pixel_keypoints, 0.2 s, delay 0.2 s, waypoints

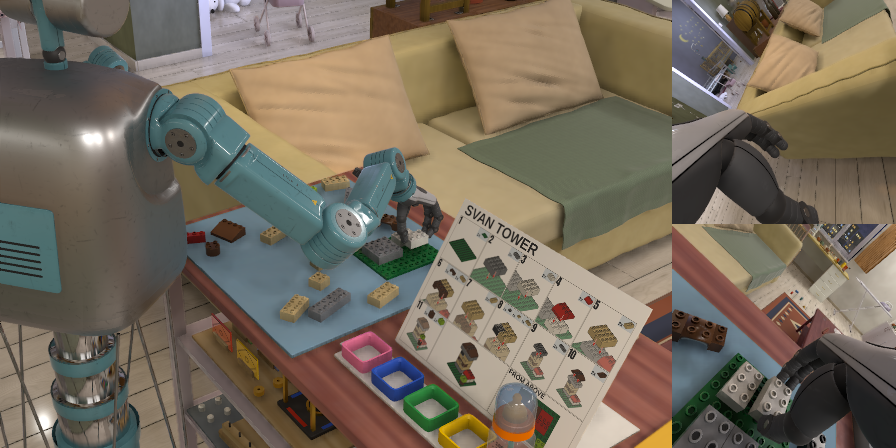R 173 21 1955, -1 87 50, 83 -27 49, 42, tips 15 17 124, 20 74 125, 4 74 125. L -470 -236 2207, -1 87 50, -27 48 -83, 73, tips 15 -3 124, 21 -91 125, 4 -91 125. Base. Camera 1852, 1 -87 -50

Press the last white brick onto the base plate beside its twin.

R579444505568522507585513503t501523495i500486497m500492498 L303286500300367499318343502t499501500i500500500m500500500
